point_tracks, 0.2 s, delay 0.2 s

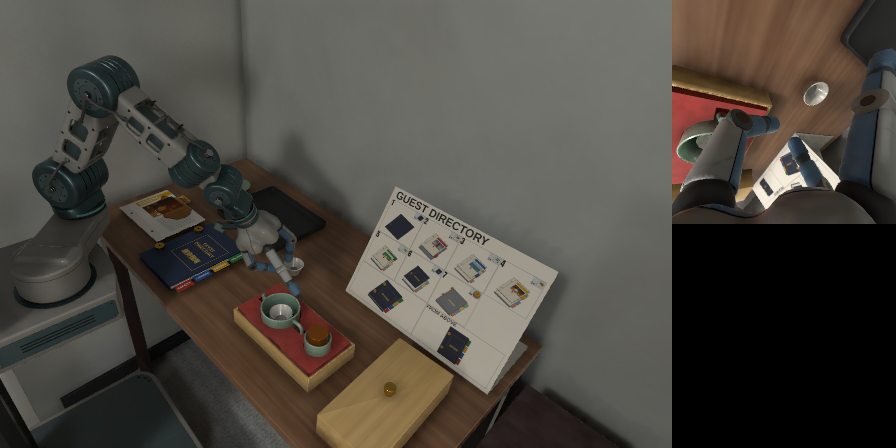R -137 92 1155, 36 65 67, 83 -55 9, 23, tips 0 -21 157, 124 0 138, 0 21 158, -124 0 138. Base. Camera 1651, 7 -81 -59
0: (255.1, 229.4, 1.074)
1: (270.9, 265.9, 1.153)
2: (285.9, 256.0, 1.157)
3: (0.000, -0.021, 0.157)
4: (0.124, 0.000, 0.138)
5: (0.000, 0.021, 0.158)
6: (-0.124, 0.000, 0.138)
base: (0.000, 0.000, 0.000)

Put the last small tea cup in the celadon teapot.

0: (260.3, 224.3, 1.112)
1: (270.6, 259.3, 1.195)
2: (283.9, 248.5, 1.207)
5: (0.000, 0.021, 0.157)
